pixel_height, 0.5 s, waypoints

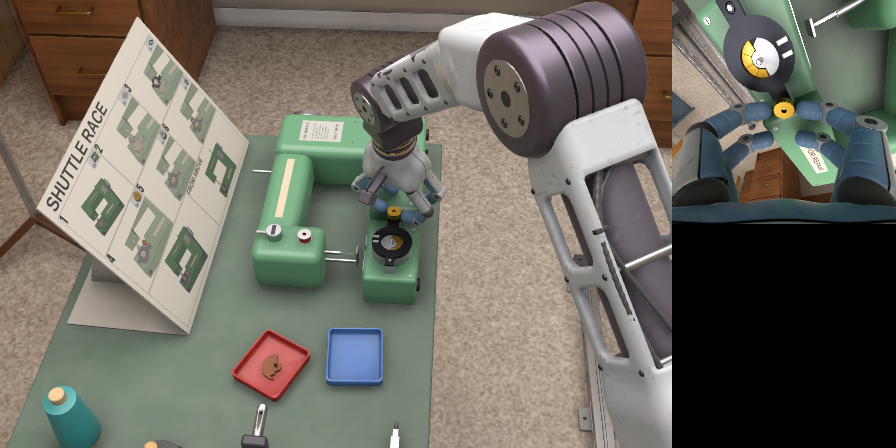R 58 908 835, 8 99 14, -86 0 51, 24, tips 18 -20 130, 18 20 130, -18 20 130, -18 -20 130. Base. Camera 999, -3 75 66, 100 4 0

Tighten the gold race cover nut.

R387206091500382500499t500500500i500500500m500500500r500500500
